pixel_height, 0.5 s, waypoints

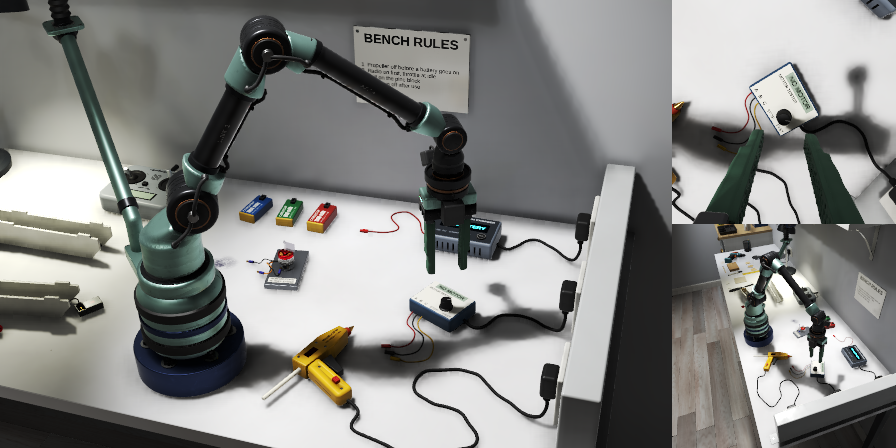R 130 875 1201, 0 100 0, 99 0 16, 40. Camera 995, -3 55 83, 100 5 0

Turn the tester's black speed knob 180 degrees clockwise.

done
